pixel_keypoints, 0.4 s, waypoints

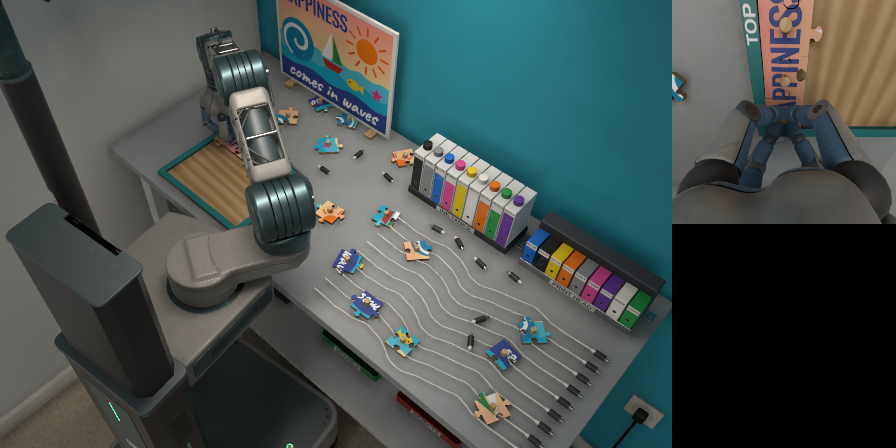R -279 -235 1786, 0 63 78, -100 3 -3, 6, tips 0 -12 158, 13 0 157, 0 13 158, -13 0 157. Base. Camera 1270, 1 -63 -77

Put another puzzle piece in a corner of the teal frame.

R386309500398363500384363500t500494499i505500500m500505500r495500500 B500500500
